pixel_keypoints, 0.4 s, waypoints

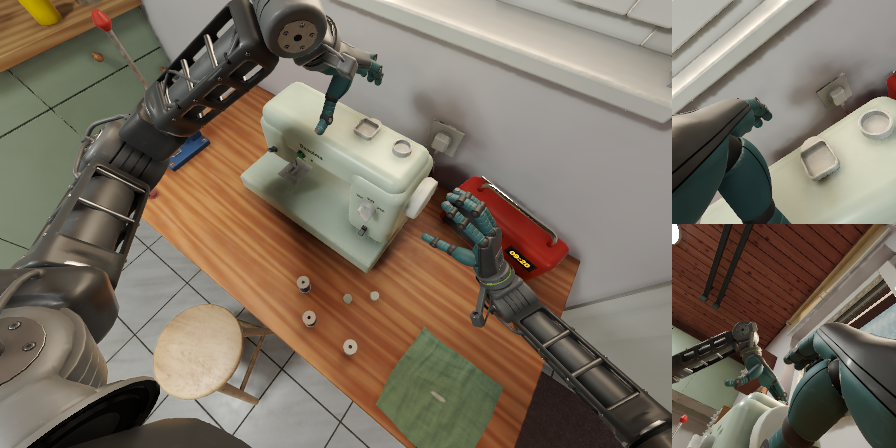R 187 -2 504, -79 -55 28, 5 -52 -86, 96, tips 15 -12 123, 22 104 125, 4 106 126, -12 107 122. L 24 -209 503, 0 46 89, -61 70 -36, 96, tips 15 36 106, 21 -130 107, 4 -131 108, -13 -131 104. Camera 688, 0 -46 -89

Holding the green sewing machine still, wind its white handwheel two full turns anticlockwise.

R663557490590523491614473489t500500501i500501500m500500500r500500500 L515220488492352490530299491t500500500i500500500m500500500r500500500
